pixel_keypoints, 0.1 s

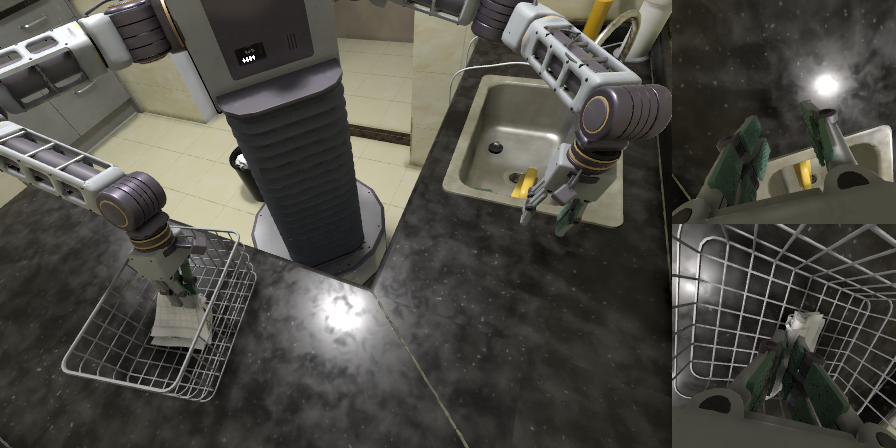R -304 145 685, 9 79 60, -22 61 -76, 8. L 400 -16 650, 5 58 81, -91 -32 28, 50. Camera 1408, -14 -60 -78

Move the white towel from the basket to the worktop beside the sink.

R310533450336605436328617439 L740420501
